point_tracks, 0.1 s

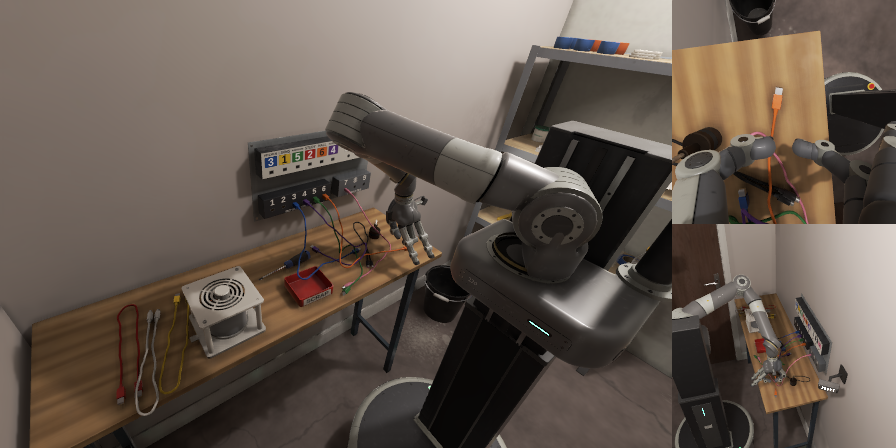R 238 60 1173, 8 79 60, 44 51 -74, 19, tips 0 -23 158, 30 125 157, 0 20 160, -30 125 157. Base. Camera 1562, 7 -83 -55
0: (401.9, 212.7, 1.100)
1: (397.3, 236.5, 1.187)
2: (403.7, 242.5, 1.158)
3: (0.000, -0.023, 0.158)
4: (0.030, 0.125, 0.157)
5: (0.000, 0.020, 0.160)
6: (-0.030, 0.125, 0.157)
base: (0.000, 0.000, 0.000)

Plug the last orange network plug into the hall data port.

0: (402.8, 209.8, 1.115)
1: (403.5, 232.5, 1.203)
2: (408.1, 238.7, 1.172)
3: (0.000, -0.022, 0.158)
5: (0.000, 0.021, 0.160)
6: (-0.030, 0.124, 0.157)
